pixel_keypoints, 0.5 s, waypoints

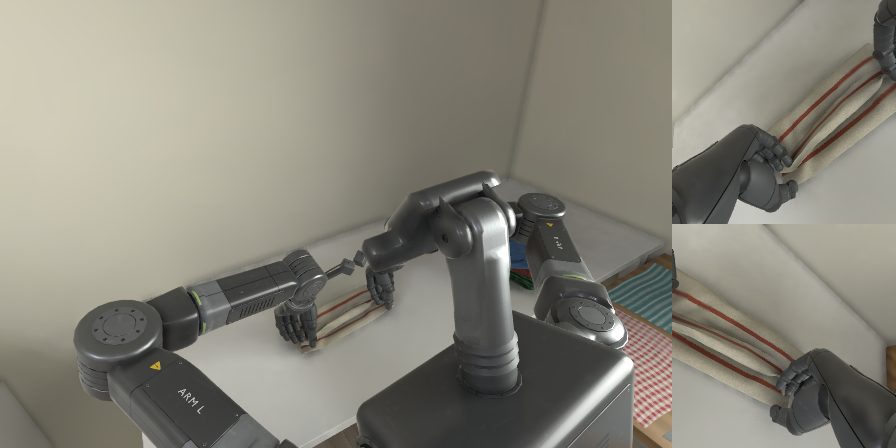R 116 190 936, 18 94 29, -45 -18 87, 21, tips 15 29 125, 21 64 125, 4 64 125, -13 65 122, -28 67 110. L -60 252 844, 18 94 29, 45 18 -87, 20, tips 15 -29 124, 21 -65 125, 4 -64 125, -12 -65 122, -28 -66 110. Base. Camera 675, -5 -86 -51

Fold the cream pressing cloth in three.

R543551487556624483545613491t500499500i500499501m500500500r500500500l500499500 L464601485480682482471667489t500501500i500500500m500500500r500500500l499500500 B500500500
